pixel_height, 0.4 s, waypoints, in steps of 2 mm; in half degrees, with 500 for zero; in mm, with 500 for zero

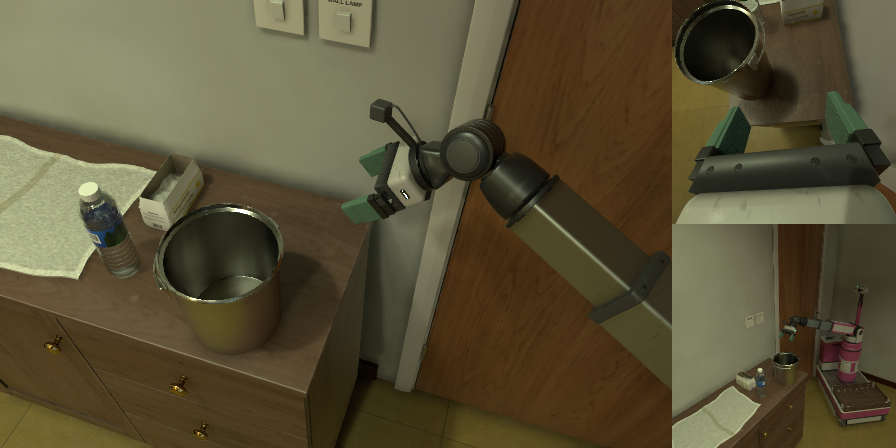R 47 620 593, -76 62 21, 27 2 96, 94. Camera 1663, 1 77 64, 100 -1 0

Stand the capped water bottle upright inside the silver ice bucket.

R263183524500497494500
